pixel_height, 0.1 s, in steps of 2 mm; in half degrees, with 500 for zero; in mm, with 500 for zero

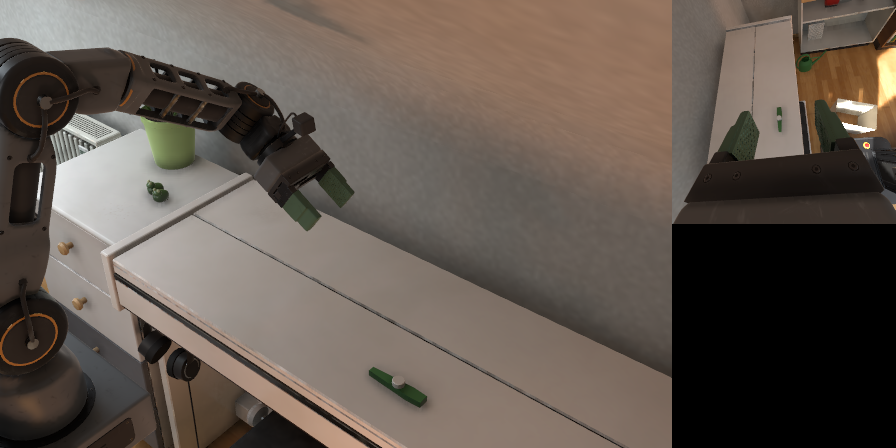R -16 613 929, 66 55 -51, -61 -2 -80, 70. Camera 1761, 0 57 82, 100 0 0

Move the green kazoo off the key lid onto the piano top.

R337230550501501501500
